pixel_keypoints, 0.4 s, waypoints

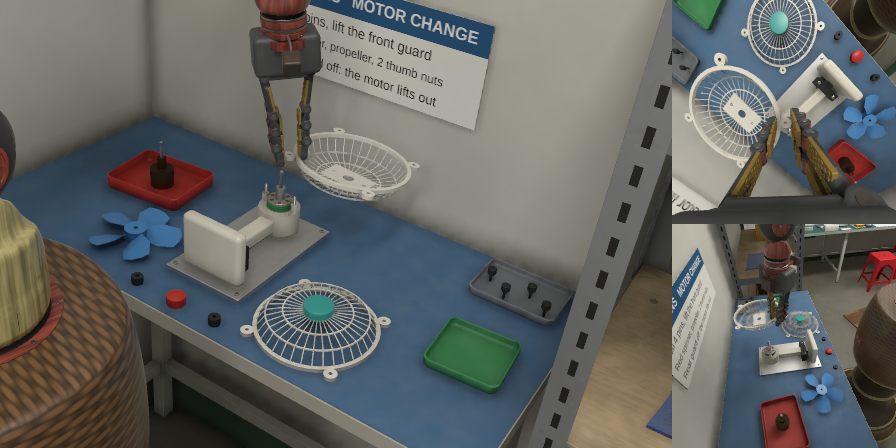R -67 -114 1223, 2 83 56, -98 13 -16, 21. Base. Camera 1565, 9 -84 -54

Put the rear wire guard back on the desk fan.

R378254524394363522381366525 B500500500
